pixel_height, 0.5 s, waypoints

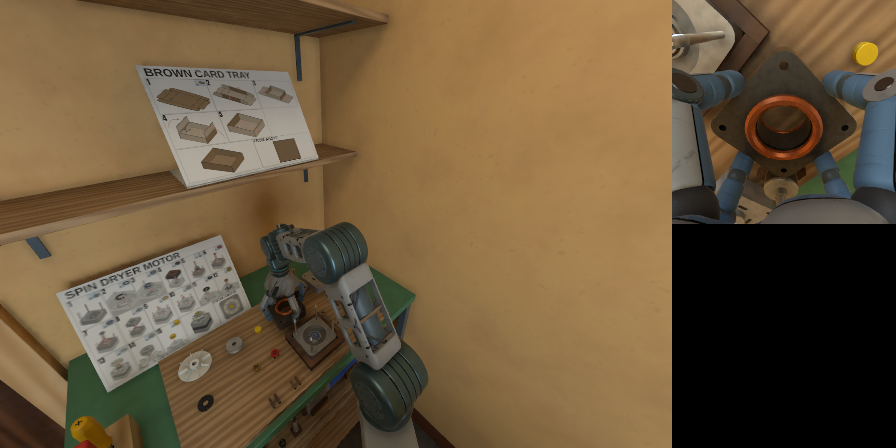R -172 655 565, 0 100 0, -65 0 76, 99, tips 0 -59 157, 59 0 158, 0 59 158, -59 0 158. Base. Camera 732, 0 50 87, 100 0 0

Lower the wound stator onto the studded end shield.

R290294167500499500485t500527495i460500490m500460490r541500489 B501500500
